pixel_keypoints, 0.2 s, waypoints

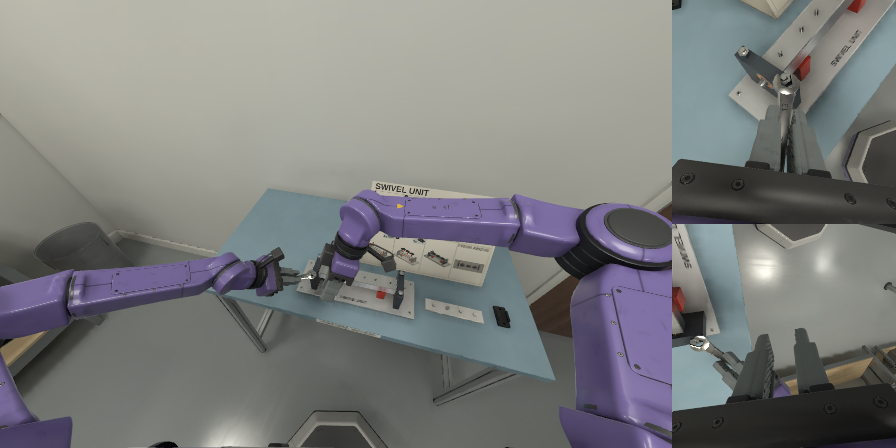R -17 152 514, -34 81 48, -3 50 -87, 24. L -122 158 662, 58 23 78, 28 84 -46, 13. Base. Camera 1553, 0 -71 -71

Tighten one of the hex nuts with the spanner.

R510539500 L423570517458582509457572503 B500500500
